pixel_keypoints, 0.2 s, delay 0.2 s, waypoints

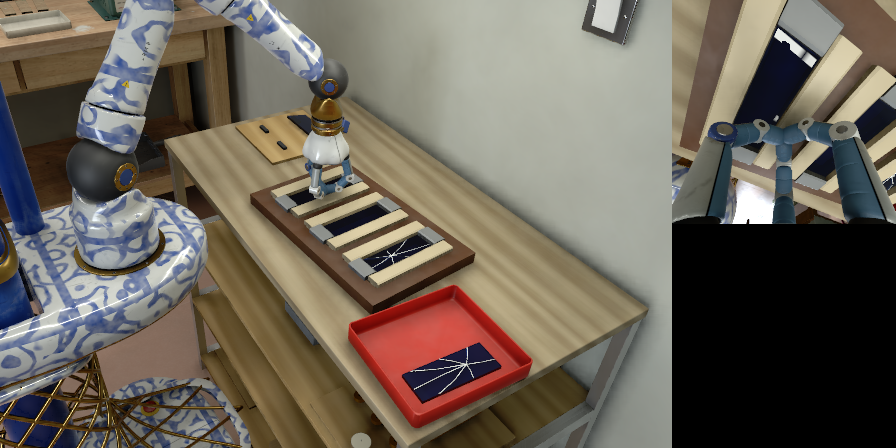R -24 -63 1271, -4 80 60, 60 49 -63, 0, tips 0 -7 130, 6 2 129, -6 3 129. Base. Camera 1592, 3 -80 -59

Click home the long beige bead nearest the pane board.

R454383490451455491458464488t500497503i502503503m497502503 B500500500
